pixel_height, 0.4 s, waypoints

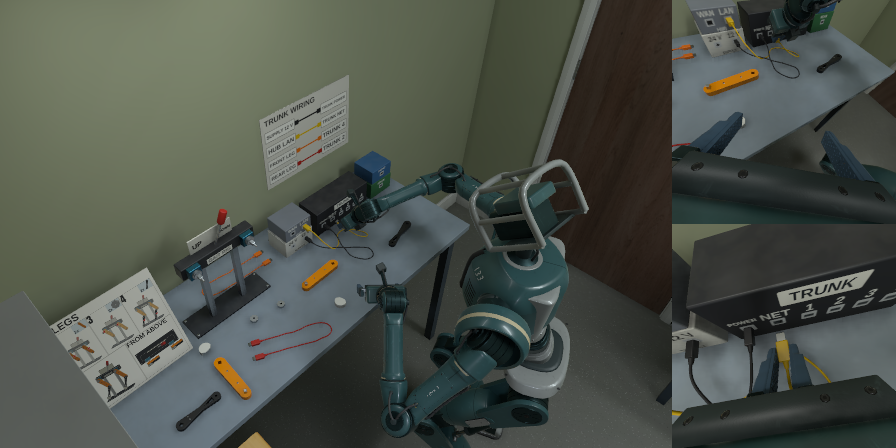R 17 1393 1420, -45 78 45, 71 0 71, 16. L 124 1297 1040, -12 64 76, 99 8 9, 110. Base. Camera 1443, 0 70 71, 100 1 0

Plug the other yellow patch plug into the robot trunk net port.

R340222049500500500484 L377287146 B500500500
